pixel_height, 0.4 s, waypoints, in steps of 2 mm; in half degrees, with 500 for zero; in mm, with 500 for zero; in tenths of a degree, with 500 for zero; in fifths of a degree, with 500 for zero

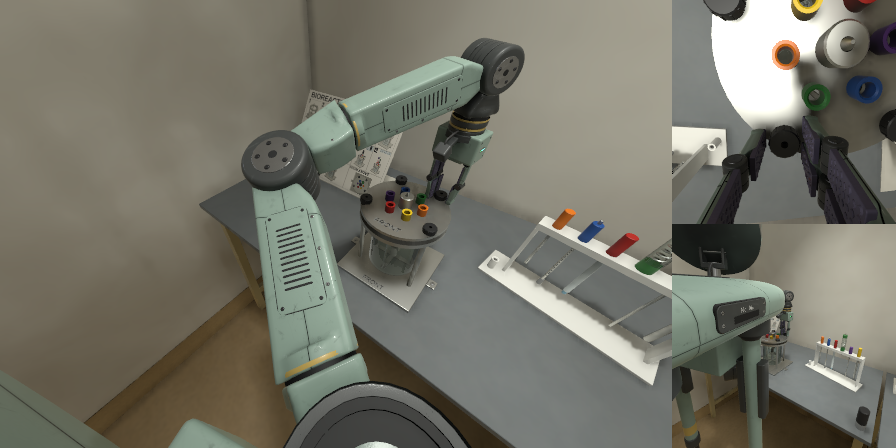R 241 345 454, 0 100 0, -67 0 74, 33. Base. Head 22 45. Camera 1352, 0 70 71, 100 0 0

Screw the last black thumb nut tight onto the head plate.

R441191503500464500500
